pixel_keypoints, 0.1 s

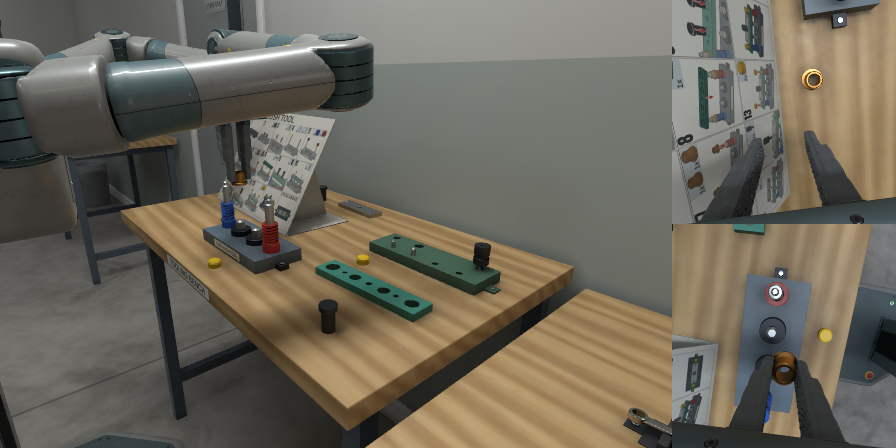R -216 -110 944, 1 95 32, -77 21 -60, 25. L -310 -194 1275, 1 94 33, -77 21 -60, 47. Base. Camera 399, 0 -94 -33

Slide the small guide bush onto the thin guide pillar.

R389340561398416551390418568 L393341500386404500407400500 B500500500
